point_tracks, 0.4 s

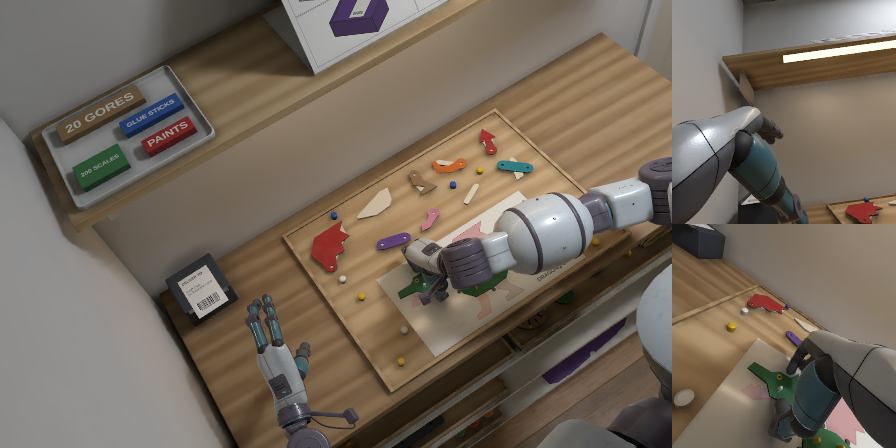R 204 128 1561, 15 54 83, -52 -67 53, 28, tips 24 25 134, 24 91 136, 9 54 91. L -103 205 1376, -2 -54 84, 54 70 46, 119, tips 22 14 152, 30 -130 154, 6 -130 154. Base. Camera 1402, -16 -54 -83
0: (422.9, 252.8, 1.461)
1: (431.5, 287.0, 1.548)
2: (419.1, 271.9, 1.574)
3: (0.024, 0.025, 0.134)
4: (0.024, 0.091, 0.136)
5: (0.009, 0.054, 0.091)
10: (280.8, 369.2, 1.274)
11: (303.1, 347.6, 1.408)
12: (262.8, 303.5, 1.343)
13: (0.022, 0.014, 0.152)
14: (0.030, -0.130, 0.154)
15: (0.006, -0.130, 0.154)
base: (0.000, 0.000, 0.000)

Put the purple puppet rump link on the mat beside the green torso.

0: (416.7, 238.2, 1.446)
1: (424.8, 272.3, 1.534)
2: (415.4, 259.3, 1.556)
3: (0.024, 0.031, 0.134)
4: (0.026, 0.086, 0.136)
5: (0.009, 0.054, 0.093)
